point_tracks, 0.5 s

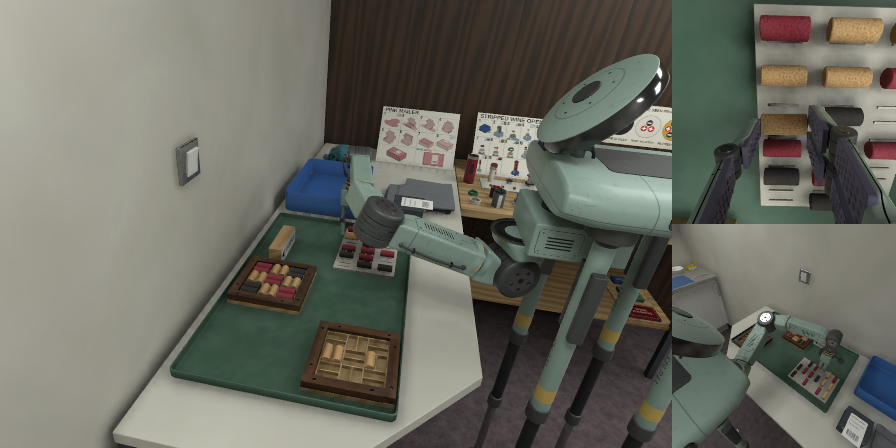R 52 20 1426, -7 88 46, 98 14 -12, 43. Base. Camera 741, 6 -88 -46
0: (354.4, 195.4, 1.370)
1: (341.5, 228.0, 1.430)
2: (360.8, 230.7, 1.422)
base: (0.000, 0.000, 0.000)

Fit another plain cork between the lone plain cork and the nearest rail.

0: (360.5, 202.2, 1.256)
1: (347.0, 239.4, 1.305)
2: (366.3, 238.4, 1.318)
